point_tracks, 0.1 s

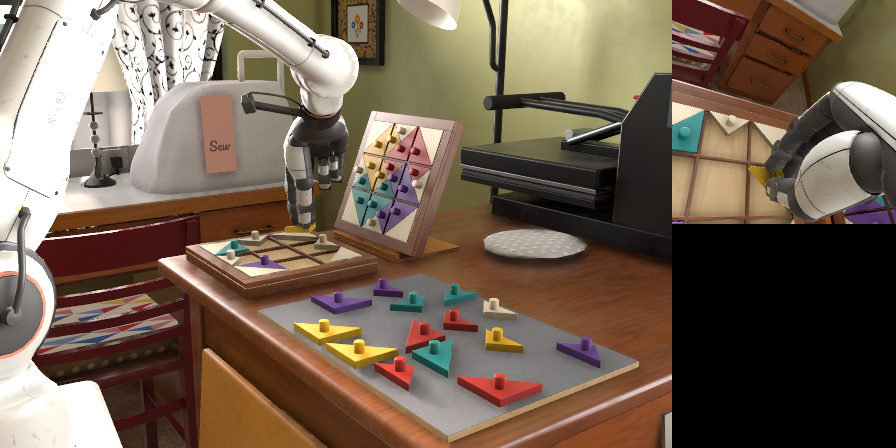R -56 -16 1231, 1 97 25, -14 -25 96, 2, tips 21 54 176, 33 77 178, 9 77 177, -15 61 80, -31 59 72. Camera 371, 0 -97 -24
0: (301.3, 145.2, 1.201)
1: (303.2, 215.5, 1.221)
2: (301.9, 212.5, 1.242)
3: (0.021, 0.054, 0.176)
4: (0.033, 0.077, 0.178)
5: (0.009, 0.077, 0.177)
6: (-0.015, 0.061, 0.080)
7: (-0.031, 0.059, 0.072)

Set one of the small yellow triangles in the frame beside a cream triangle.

0: (302.8, 147.0, 1.220)
1: (304.4, 215.9, 1.243)
2: (302.2, 213.1, 1.261)
3: (0.022, 0.063, 0.173)
4: (0.032, 0.071, 0.176)
5: (0.008, 0.074, 0.176)
6: (-0.015, 0.061, 0.079)
7: (-0.030, 0.059, 0.072)
